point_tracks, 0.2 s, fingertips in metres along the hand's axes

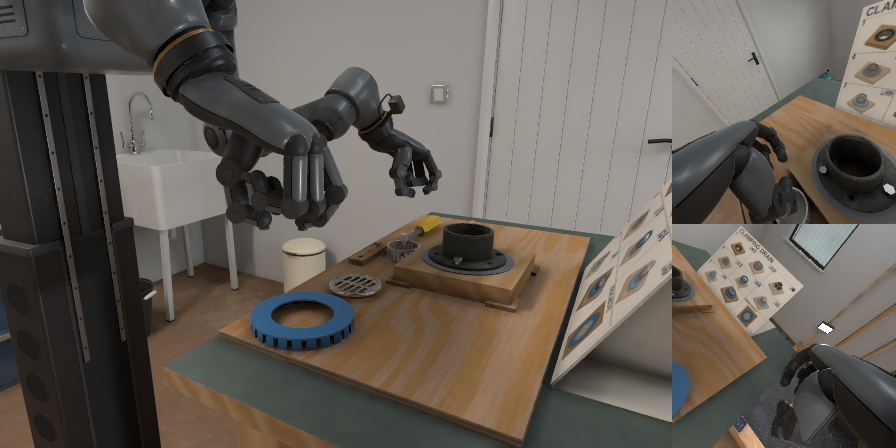R -47 6 405, 1 96 27, 96 6 -26, 9, tips 17 29 107, 25 64 109, 6 44 75, -13 40 67. L 151 -51 855, 18 98 6, -74 18 -65, 9, tips 18 -28 108, 26 -64 109, 6 -44 75, -13 -40 66. Base. Camera 319, 0 -96 -27
0: (275.5, 87.0, 0.373)
1: (266.1, 228.9, 0.409)
2: (296.9, 231.2, 0.401)
3 thumb: (0.017, 0.029, 0.107)
4 index: (0.025, 0.064, 0.109)
5 middle: (0.006, 0.044, 0.075)
6 ring: (-0.013, 0.040, 0.067)
10: (405.6, 131.0, 0.848)
11: (411.9, 196.7, 0.845)
12: (421.8, 194.5, 0.865)
13 thumb: (0.018, -0.028, 0.108)
14 index: (0.026, -0.064, 0.109)
15 middle: (0.006, -0.044, 0.075)
16 ring: (-0.013, -0.040, 0.066)
base: (0.000, 0.000, 0.000)

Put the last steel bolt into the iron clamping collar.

0: (274.5, 86.3, 0.373)
1: (265.3, 228.2, 0.409)
2: (296.1, 230.4, 0.402)
4 index: (0.026, 0.064, 0.109)
10: (375.7, 137.2, 0.885)
11: (382.8, 200.0, 0.883)
12: (392.2, 197.7, 0.904)
14 index: (0.025, -0.065, 0.109)
